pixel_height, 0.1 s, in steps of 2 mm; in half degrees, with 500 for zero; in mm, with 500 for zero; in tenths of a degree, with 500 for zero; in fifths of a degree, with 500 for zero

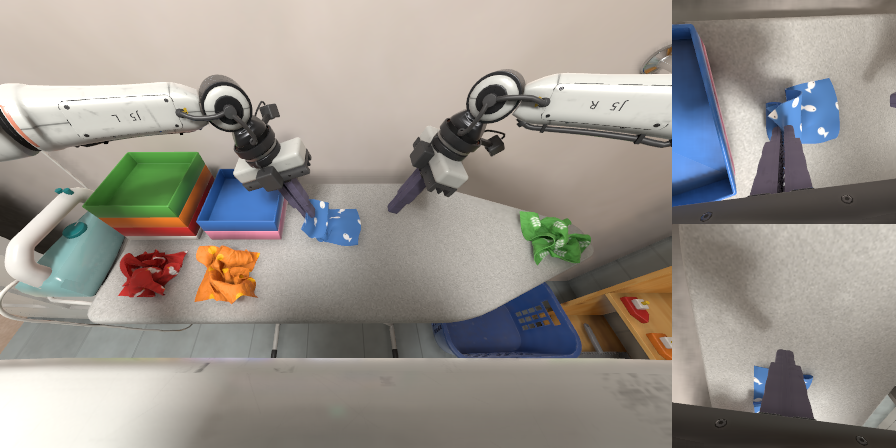R 135 397 327, -35 94 0, 0 0 -100, 0. L -63 402 317, 35 94 0, 94 -35 0, 3. Base. Head 0 55. Camera 1344, 0 82 57, 100 0 0

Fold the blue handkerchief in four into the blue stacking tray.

R387207471500500496501 L305214464500500500497 B500500500 E500500
